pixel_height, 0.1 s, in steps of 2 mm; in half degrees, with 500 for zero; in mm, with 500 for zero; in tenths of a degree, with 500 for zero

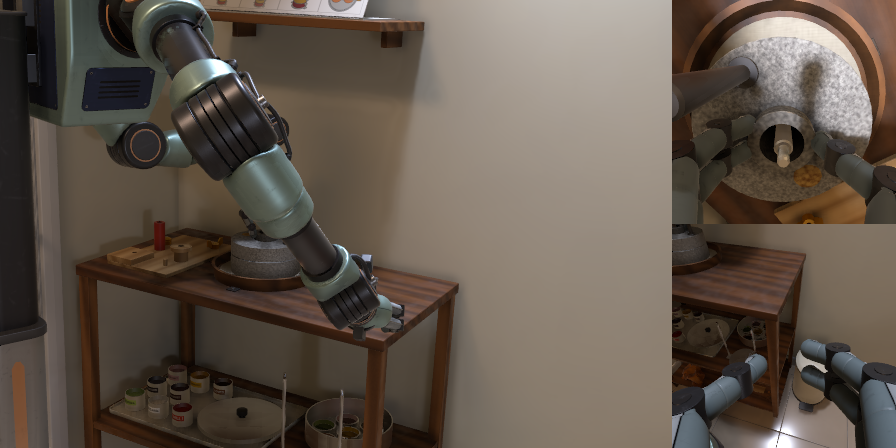R 83 503 1290, 21 47 86, 98 -7 -20, 27, tips 0 -22 145, 12 21 147, -12 21 146. L -137 523 1874, 0 100 0, -90 0 -44, 43, tips 0 30 145, 12 -29 147, -12 -31 147. Base. Camera 1490, 1 26 97, 100 -5 0

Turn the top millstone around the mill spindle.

R372319494500500500501t500501500i500499499m500500500 L265230483500499500485t500472490i500522494m500523493 B500500500
